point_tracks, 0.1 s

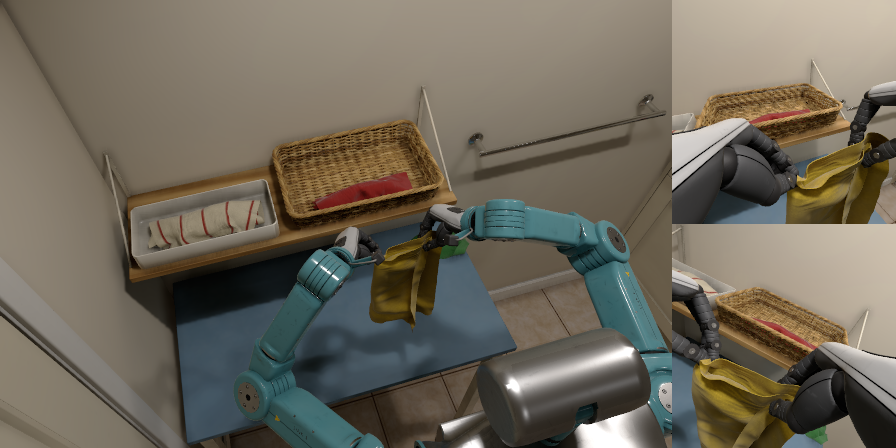R 191 44 1066, -30 66 69, -27 -75 60, 0, tips 16 43 122, 23 55 126, 6 53 124. L 83 67 1050, 62 34 70, 27 75 -60, 0, tips 16 -47 122, 22 -55 126, 6 -51 124. Base. Camera 1386, -3 -61 -79
0: (452.0, 204.8, 0.983)
1: (427.6, 247.4, 1.060)
2: (424.1, 240.0, 1.072)
3: (0.016, 0.043, 0.122)
4: (0.023, 0.055, 0.126)
5: (0.006, 0.053, 0.124)
10: (339.1, 236.5, 0.966)
11: (376.3, 259.1, 1.044)
12: (373.3, 251.5, 1.056)
13: (0.016, -0.047, 0.122)
14: (0.022, -0.055, 0.126)
15: (0.006, -0.051, 0.124)
base: (0.000, 0.000, 0.000)

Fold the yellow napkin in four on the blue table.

0: (450.2, 211.3, 1.000)
1: (426.4, 252.8, 1.077)
2: (422.9, 245.5, 1.089)
3: (0.020, 0.075, 0.104)
4: (0.019, 0.028, 0.112)
5: (0.005, 0.042, 0.118)
10: (339.0, 242.5, 0.983)
11: (375.6, 264.3, 1.062)
12: (372.6, 256.8, 1.074)
13: (0.020, -0.075, 0.105)
14: (0.019, -0.030, 0.112)
15: (0.005, -0.042, 0.118)
